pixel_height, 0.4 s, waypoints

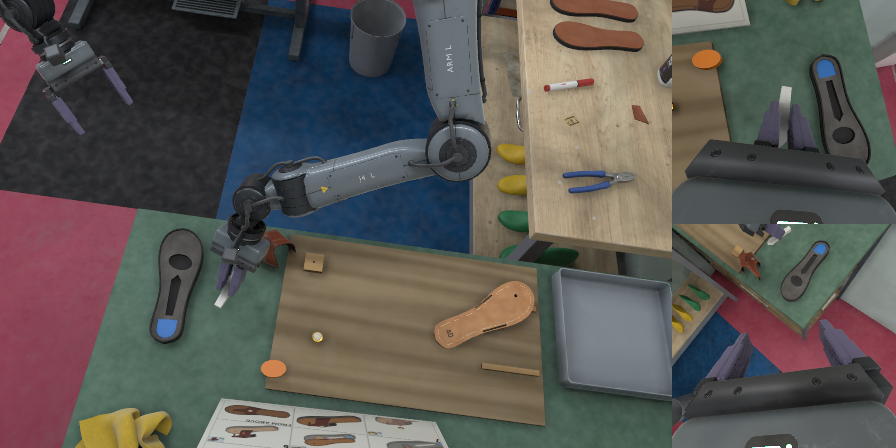R -372 863 655, 45 78 -43, -74 6 -67, 94. L -127 1030 378, -27 82 -50, -89 -1 46, 17. Base. Camera 1119, 7 89 45, 100 -8 0

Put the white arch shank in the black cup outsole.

R101112257 L181283084501473500483 B500500500
